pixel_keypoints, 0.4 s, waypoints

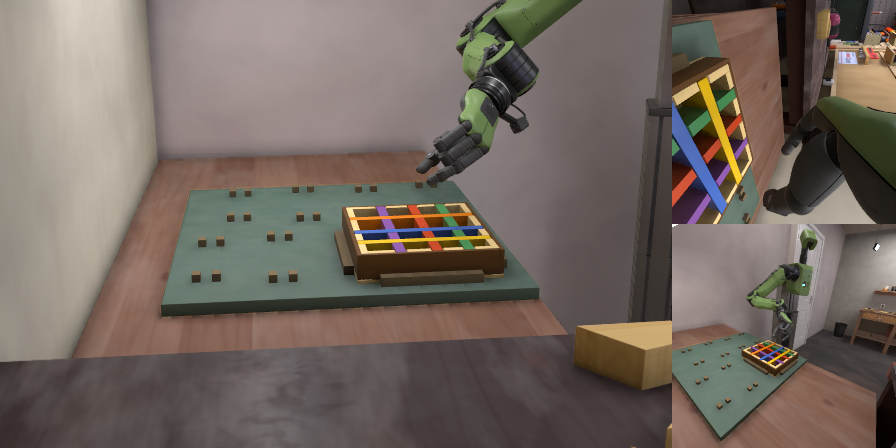R 137 -76 1317, -79 61 8, 13 30 -94, 29, tips 15 17 124, 15 77 126, 6 44 74, -10 40 66. Base. Camera 483, -1 -95 -30

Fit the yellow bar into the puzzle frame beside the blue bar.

done
